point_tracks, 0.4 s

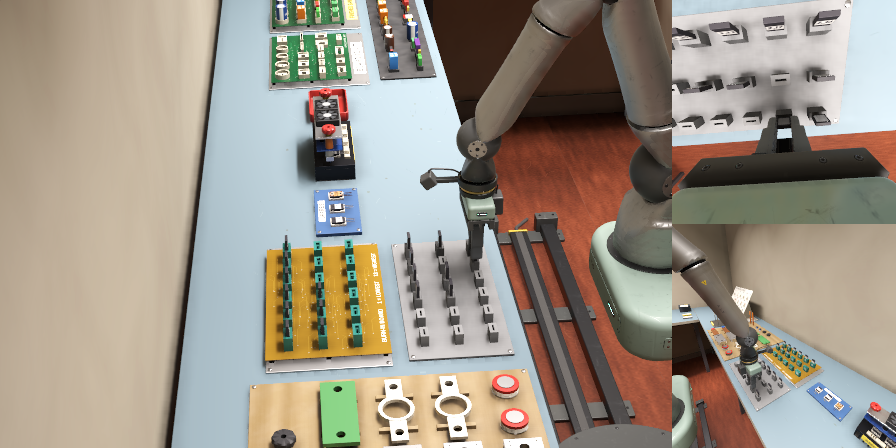R 254 44 2040, 4 84 53, -5 -53 85, 19. Base. Camera 1984, -4 -85 -53
0: (476.2, 190.2, 1.976)
1: (476.0, 252.8, 2.024)
2: (472.8, 241.1, 2.056)
base: (0.000, 0.000, 0.000)

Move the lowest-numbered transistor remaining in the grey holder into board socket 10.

0: (476.5, 180.2, 1.965)
1: (475.5, 240.5, 2.021)
2: (473.9, 234.5, 2.038)
